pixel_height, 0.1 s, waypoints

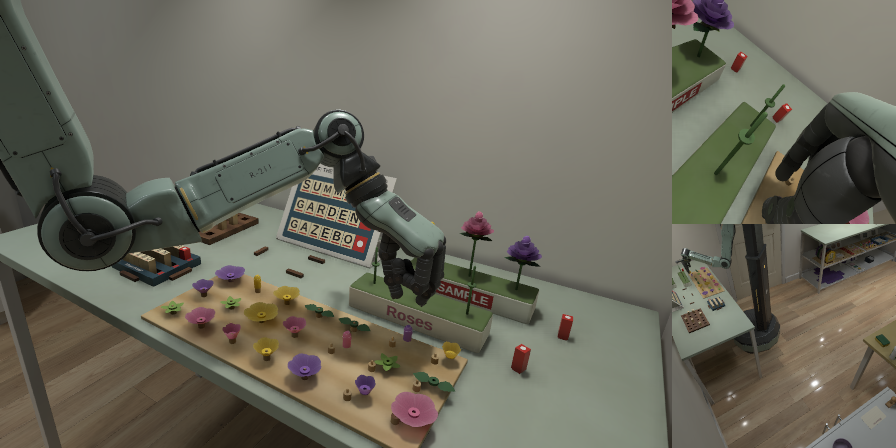R 125 356 602, 2 100 0, 86 -2 -50, 9, tips 19 36 149, 21 77 151, 8 52 90, -13 48 80. Camera 445, 1 38 93, 100 -3 0

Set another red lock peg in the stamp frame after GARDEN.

R484314088501532497501t500500500i500499500m500500500r500499499
